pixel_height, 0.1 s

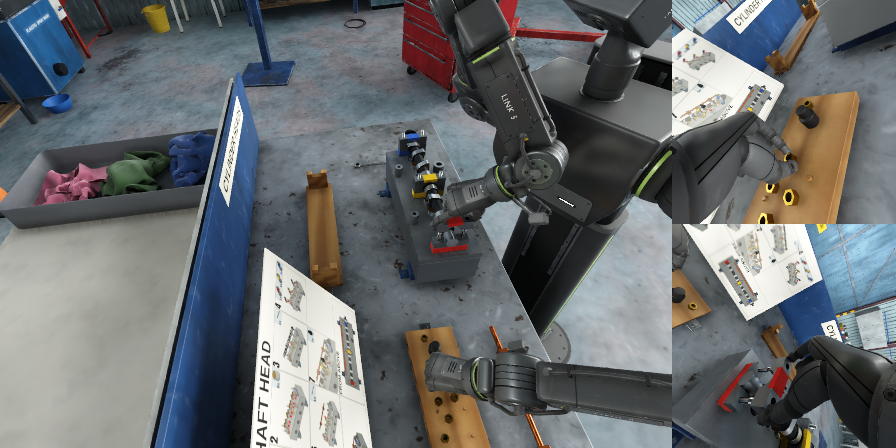R 192 559 512, -3 93 36, -100 0 -9, 48, tips 13 0 105, 13 82 106, 5 38 53, -9 35 47, -18 36 43. L 136 740 265, -5 100 3, 85 5 -53, 1, tips 13 -30 104, 14 -51 105, 5 -38 53, -8 -36 47, -18 -35 43. Base. Camera 773, -6 73 68, 100 9 0

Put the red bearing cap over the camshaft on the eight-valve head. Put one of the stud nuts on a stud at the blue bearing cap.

R454220210500500499485t500513501i500489502m500500500r500500500l500500500 L438378032500500500499t501489496i501510496m500500500r500500500l501501501 B500500500
